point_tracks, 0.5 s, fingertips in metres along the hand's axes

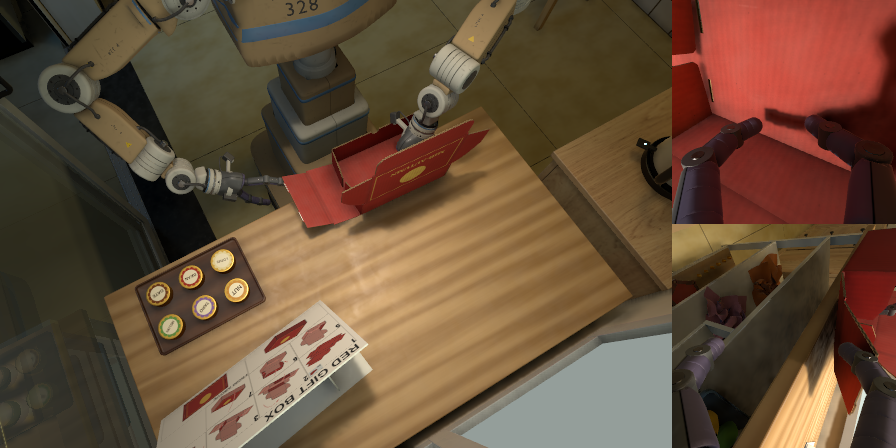R -156 -79 1112, 86 13 50, 51 -32 -80, 107, tips 0 -64 146, 0 60 147. L 148 -122 1086, -28 60 75, 73 -38 57, 39, tips 0 28 146, 0 -28 146. Base. Camera 1808, -1 -35 -94
0: (228.2, 183.8, 1.053)
1: (264.6, 201.0, 1.163)
2: (284.5, 182.2, 1.062)
3 thumb: (0.000, -0.064, 0.146)
4 index: (0.000, 0.060, 0.147)
10: (414.3, 138.5, 0.996)
11: (401.9, 170.5, 1.103)
12: (386.5, 177.9, 1.069)
13 thumb: (0.000, 0.028, 0.146)
14 index: (0.000, -0.028, 0.146)
base: (0.000, 0.000, 0.000)

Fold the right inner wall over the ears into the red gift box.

0: (254.4, 163.6, 0.957)
1: (288.9, 186.7, 1.065)
2: (313.4, 161.7, 0.988)
3 thumb: (0.000, -0.057, 0.146)
4 index: (0.000, 0.050, 0.147)
10: (414.1, 139.6, 1.002)
11: (402.9, 171.0, 1.111)
12: (385.0, 179.5, 1.072)
13 thumb: (0.000, 0.039, 0.148)
